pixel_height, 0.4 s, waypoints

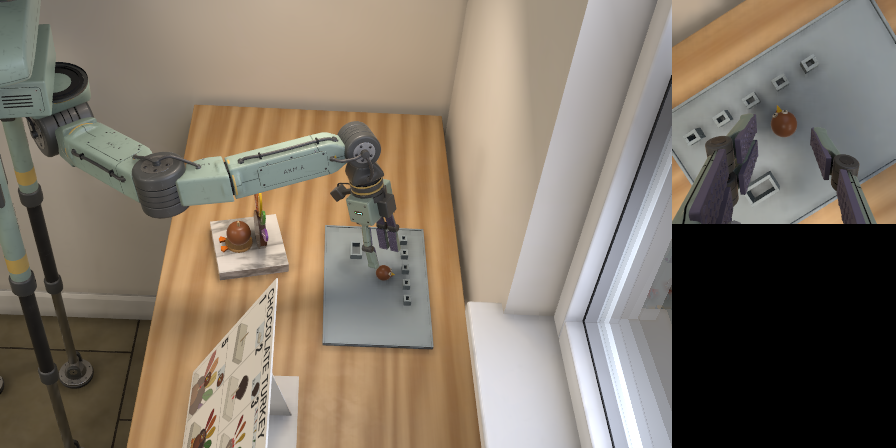R 155 1302 1284, 24 96 -16, -54 0 -84, 50. Base. Camera 1377, 4 69 72, 100 -5 0

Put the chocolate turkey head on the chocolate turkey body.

R382267031500501499501
